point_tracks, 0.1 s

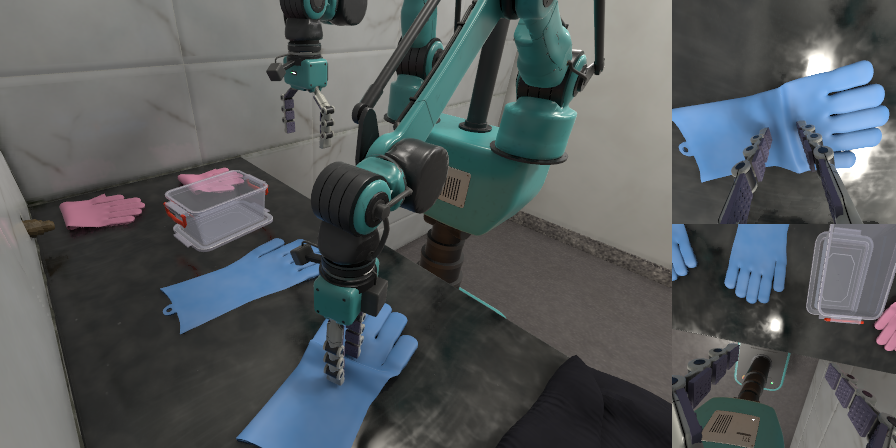R -63 -182 768, -2 85 52, -64 -41 65, 116. L 12 191 509, -1 86 52, 48 -45 75, 39. Camera 450, 2 -85 -52
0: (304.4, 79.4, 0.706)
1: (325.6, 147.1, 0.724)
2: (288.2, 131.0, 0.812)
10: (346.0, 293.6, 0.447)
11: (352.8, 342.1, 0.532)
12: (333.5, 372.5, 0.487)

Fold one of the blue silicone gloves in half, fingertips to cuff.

0: (304.2, 79.6, 0.705)
1: (325.4, 147.3, 0.724)
2: (288.1, 131.2, 0.812)
10: (345.9, 294.6, 0.448)
11: (352.5, 343.2, 0.532)
12: (333.8, 372.8, 0.489)
